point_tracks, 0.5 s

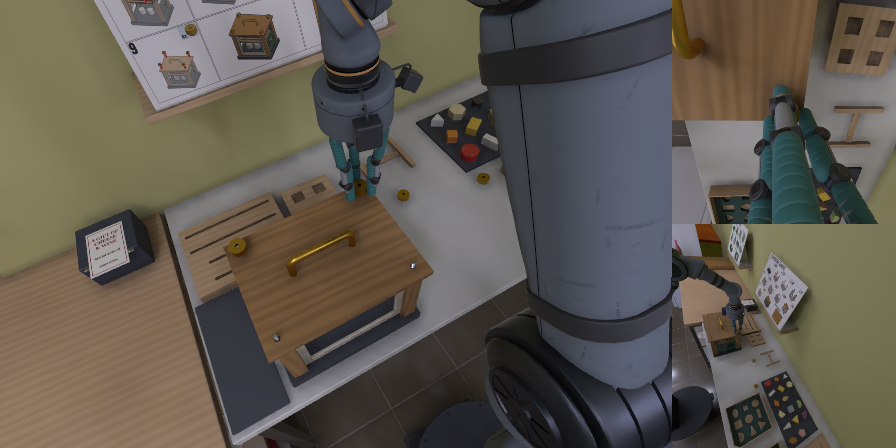R 38 -63 587, 9 56 82, -95 -19 23, 25. Base. Camera 670, -9 -56 -82
0: (354.8, 127.5, 0.488)
1: (371.6, 187.1, 0.582)
2: (344.8, 182.6, 0.592)
base: (0.000, 0.000, 0.000)

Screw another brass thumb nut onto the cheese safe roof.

0: (354.5, 130.5, 0.492)
1: (364.1, 188.4, 0.587)
2: (351.7, 185.7, 0.593)
